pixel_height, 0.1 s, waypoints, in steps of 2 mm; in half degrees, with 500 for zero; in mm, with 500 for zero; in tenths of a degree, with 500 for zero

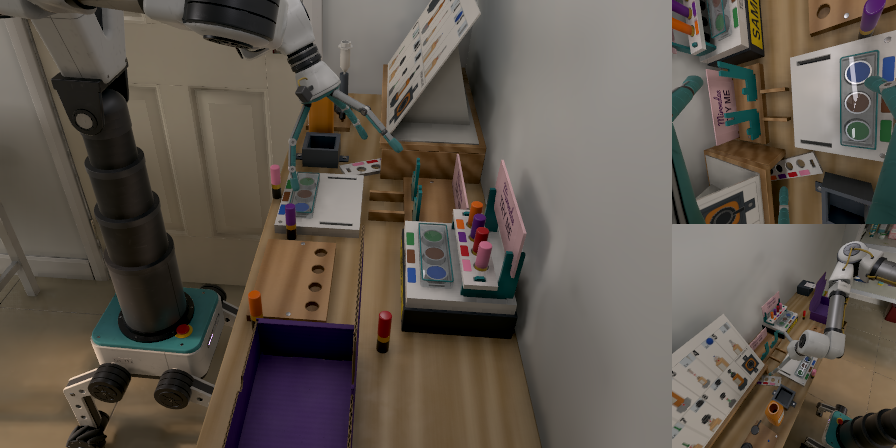R 42 554 920, 44 86 -25, -63 50 60, 175, tips 0 -124 183, 107 62 182, -108 62 182. Base. Camera 1486, 1 61 79, 100 -1 0

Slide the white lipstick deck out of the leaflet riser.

R364157470489486489499t500500500i500500500m501500500 B500500500
